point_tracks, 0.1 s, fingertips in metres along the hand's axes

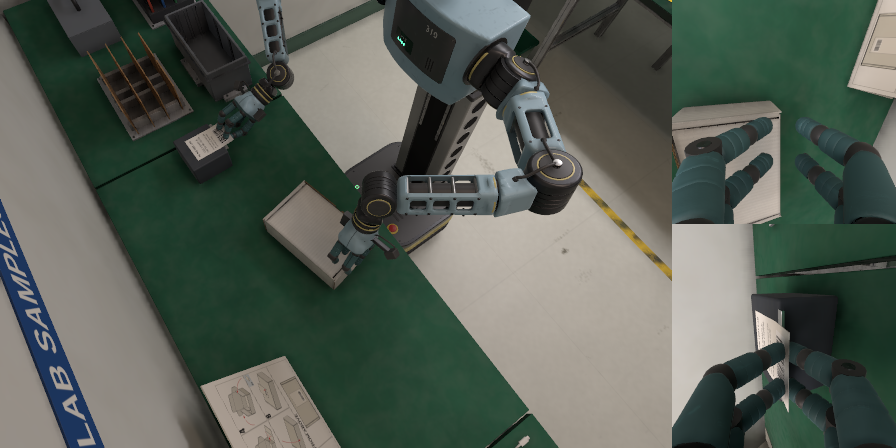R -314 -260 1223, -74 66 16, 33 13 94, 0, tips 18 -5 129, 19 5 130, -19 5 130, -19 -5 129. L 25 80 971, -25 61 75, -62 50 -61, 19, tips 19 18 131, 19 -18 131, -19 -18 131, -19 18 131. Base. Camera 1102, 2 -40 -91
0: (253.7, 100.7, 1.204)
1: (221.6, 129.5, 1.214)
2: (225.6, 131.8, 1.233)
3 thumb: (0.018, -0.005, 0.129)
4 index: (0.019, 0.005, 0.130)
5 middle: (-0.019, 0.005, 0.130)
6 ring: (-0.019, -0.005, 0.129)
10: (362.1, 226.4, 0.881)
11: (340.9, 263.5, 0.960)
12: (351.4, 253.9, 0.983)
13 thumb: (0.019, 0.018, 0.131)
14 index: (0.019, -0.018, 0.131)
15 middle: (-0.019, -0.018, 0.131)
16 ring: (-0.019, 0.018, 0.131)
base: (0.000, 0.000, 0.000)

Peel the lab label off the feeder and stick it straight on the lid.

0: (254.0, 98.5, 1.197)
1: (221.8, 127.5, 1.207)
2: (225.9, 129.9, 1.226)
3 thumb: (0.018, 0.022, 0.111)
4 index: (0.019, -0.032, 0.098)
5 middle: (-0.019, -0.032, 0.098)
6 ring: (-0.019, 0.031, 0.100)
10: (362.2, 226.2, 0.881)
11: (340.9, 263.4, 0.959)
12: (351.5, 253.8, 0.983)
16 ring: (-0.019, 0.019, 0.131)
